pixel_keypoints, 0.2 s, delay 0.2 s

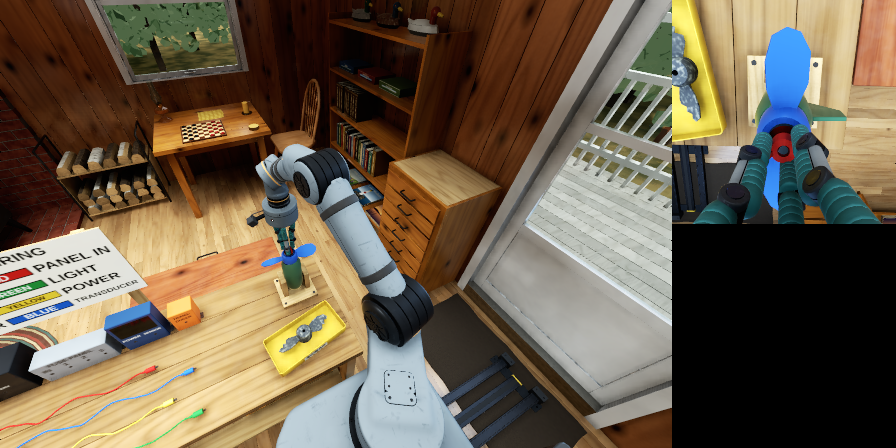R -164 80 899, 0 73 69, -94 -23 24, 21. Camera 927, 0 -73 -69

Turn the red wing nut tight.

R446495501453538495451528507
